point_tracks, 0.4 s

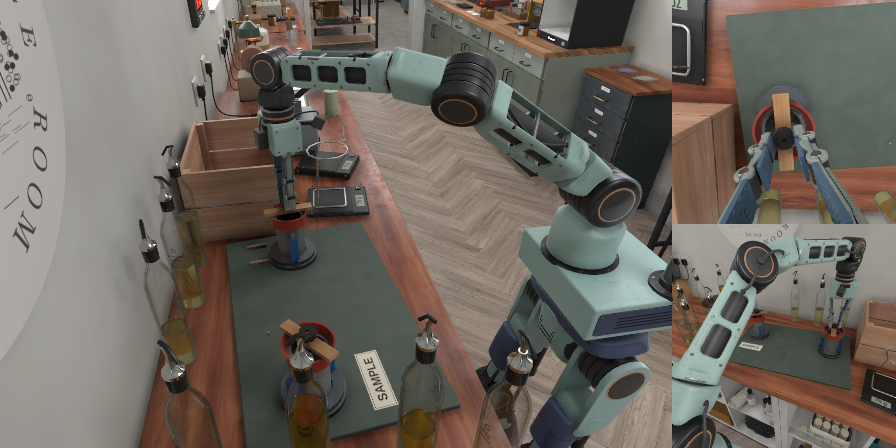R -109 -59 1025, 3 83 55, 43 49 -76, 26. Base. Camera 691, -3 -83 -56
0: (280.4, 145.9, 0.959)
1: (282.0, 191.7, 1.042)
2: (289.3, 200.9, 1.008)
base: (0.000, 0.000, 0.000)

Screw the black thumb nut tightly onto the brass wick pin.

0: (280.6, 146.4, 0.959)
1: (288.0, 194.5, 1.033)
2: (283.3, 198.8, 1.018)
